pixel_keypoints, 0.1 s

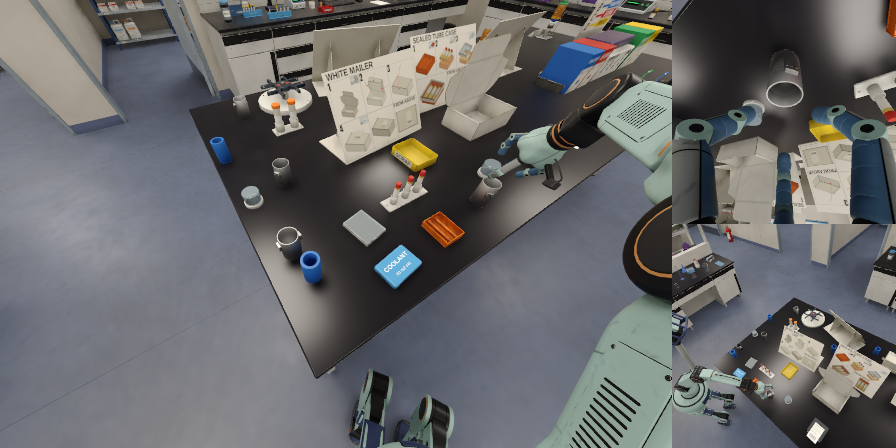R 470 -159 620, -1 15 99, -89 -46 6, 71, tips 0 -44 146, 37 22 146, -37 22 146. Base. Head 23 53. Camera 549, 0 -60 -80

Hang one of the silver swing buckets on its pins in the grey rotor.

R711384511676430510656402505t500510499i488493498m512493498
